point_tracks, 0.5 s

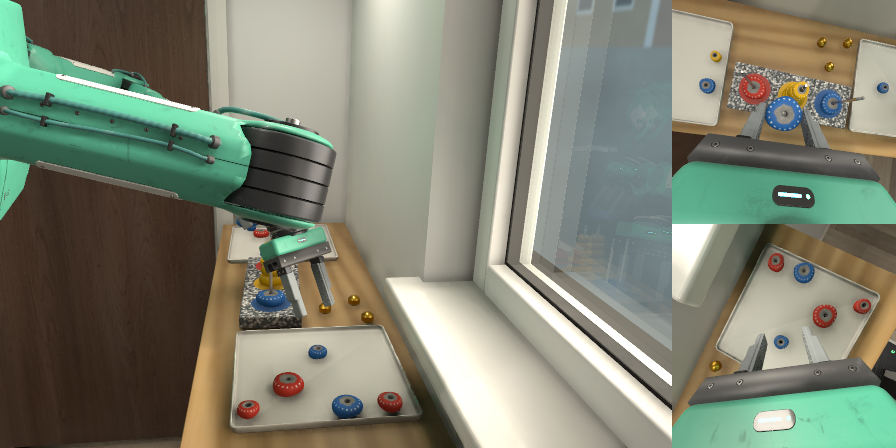R -37 134 918, 32 94 -7, -71 19 -68, 52. L -193 -11 1184, 48 82 32, 12 29 -95, 51. Base. Camera 516, 2 -95 -30
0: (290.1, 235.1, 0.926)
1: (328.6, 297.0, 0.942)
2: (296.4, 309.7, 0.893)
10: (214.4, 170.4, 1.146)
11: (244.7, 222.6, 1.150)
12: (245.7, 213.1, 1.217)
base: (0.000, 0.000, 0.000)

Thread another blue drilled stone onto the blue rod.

0: (320.1, 272.6, 0.848)
1: (357.5, 345.0, 0.848)
2: (315.8, 356.2, 0.813)
10: (213.1, 173.1, 1.052)
11: (245.6, 229.4, 1.059)
12: (247.3, 220.1, 1.118)
